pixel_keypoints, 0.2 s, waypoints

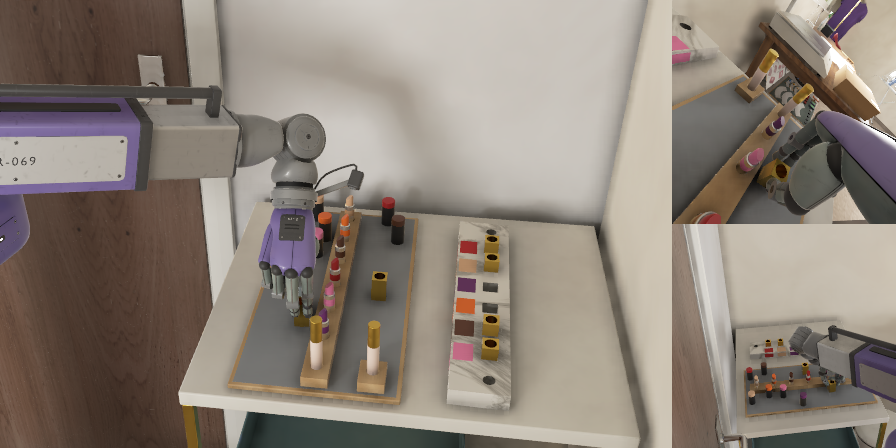R -48 111 1198, 0 83 55, -6 55 -83, 19, tips 15 29 122, 24 62 123, 6 63 123, -8 31 78, -18 32 70. Base. Camera 1619, 0 -83 -55

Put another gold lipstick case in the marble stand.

R464510500466606495465622506t502517494i499493498m500493496r500499496l502499496 B500500500
